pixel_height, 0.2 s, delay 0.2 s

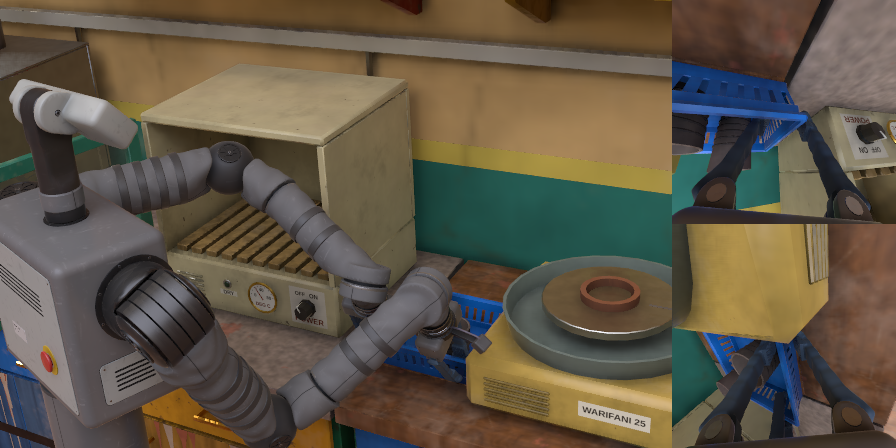R 138 1064 1604, 24 86 46, -45 52 -73, 28. L -2 1065 1737, 6 79 61, -93 -18 33, 42. Camera 1112, -3 43 90, 100 8 0

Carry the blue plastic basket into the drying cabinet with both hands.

R455364047500501500472 L377331047500501500460
